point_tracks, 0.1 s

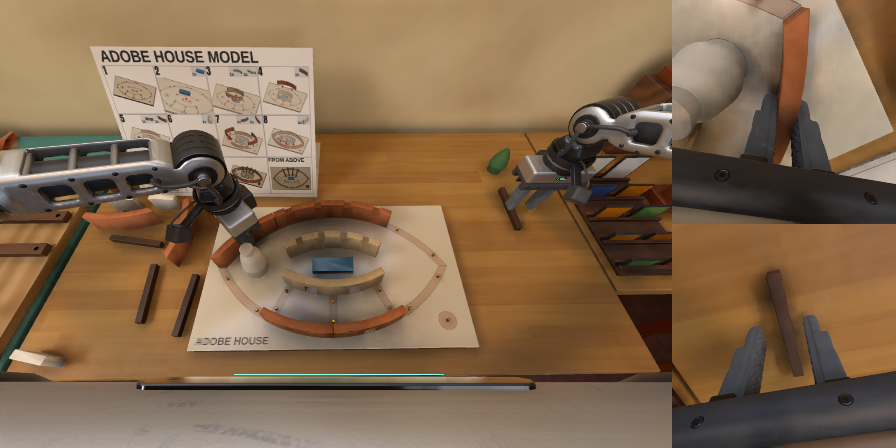R 405 -45 581, 0 53 85, -100 1 0, 34. L -183 26 535, 0 53 85, -69 -61 39, 13. Base. Head 0 58. Camera 514, 0 -53 -85
0: (559.9, 162.5, 0.479)
1: (532.9, 202.0, 0.581)
2: (508.3, 202.3, 0.581)
10: (222.1, 199.3, 0.434)
11: (239.1, 230.7, 0.542)
12: (248.4, 241.0, 0.529)
base: (0.000, 0.000, 0.000)
head: (0.001, 1.012)

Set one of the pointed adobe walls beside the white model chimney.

0: (559.9, 162.5, 0.479)
1: (532.9, 202.0, 0.581)
2: (508.4, 202.2, 0.581)
10: (222.2, 199.3, 0.434)
11: (237.7, 229.1, 0.544)
12: (249.9, 242.7, 0.527)
